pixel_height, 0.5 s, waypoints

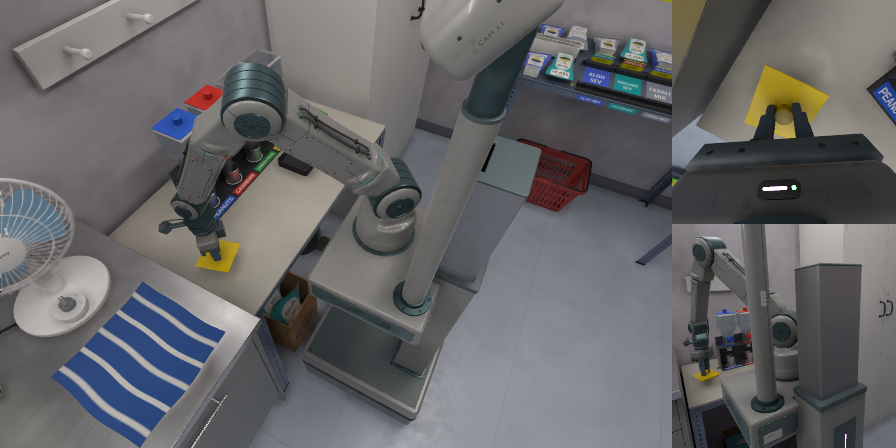R -330 878 556, 0 100 0, -32 0 95, 24. Base. Camera 940, 0 80 60, 100 0 0

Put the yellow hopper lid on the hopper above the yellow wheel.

R237184171499510500492 B500500500
